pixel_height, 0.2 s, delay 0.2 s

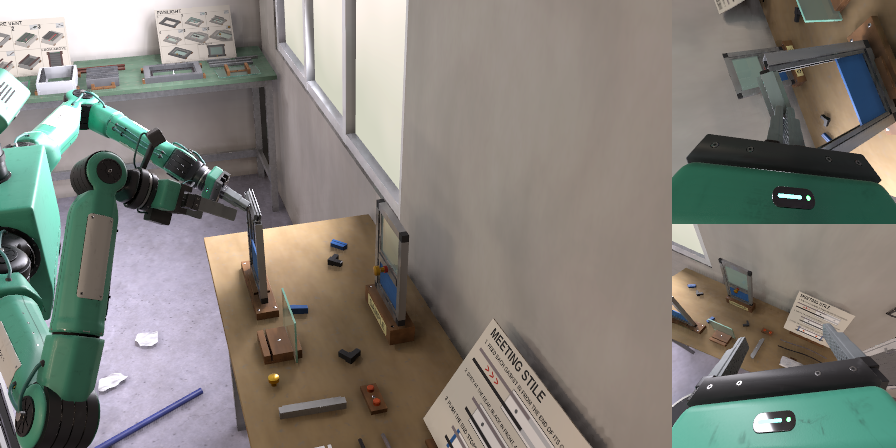R -223 618 1118, 75 54 39, 62 -36 -70, 110. L -263 958 1776, 84 46 -28, -33 85 41, 4. Base. Camera 1253, 0 50 87, 100 1 0

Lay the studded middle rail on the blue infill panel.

R211212635 L242208283506500477496 B500500500
